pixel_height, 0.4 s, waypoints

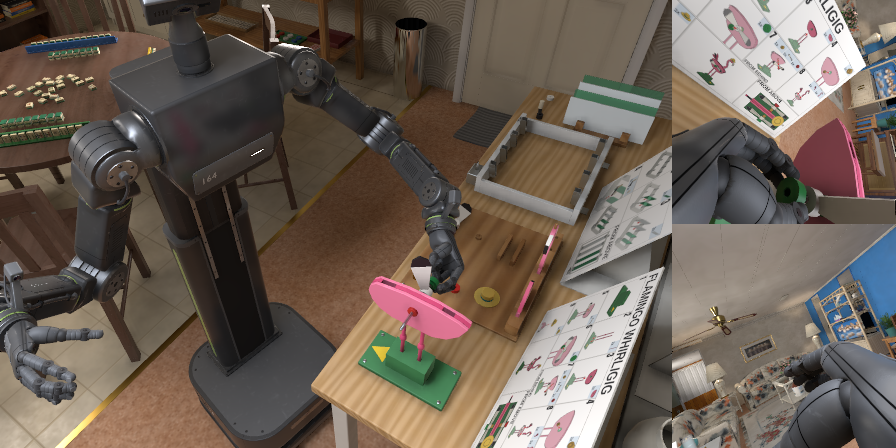R -375 597 365, 97 24 -1, 8 -35 -93, 81, tips 13 -10 103, 18 89 104, 3 90 105, -11 90 102, -24 88 86. L 158 762 612, -59 1 -81, -66 -58 47, 17, tips 12 -23 105, 20 -52 106, 5 -53 105, -9 -36 47, -18 -35 43. Base. Camera 981, -3 70 71, 100 4 0

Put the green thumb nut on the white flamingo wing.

R082355385500500500500 L433282219500500500485t501488497i499503499m500508497r500501500l500500500
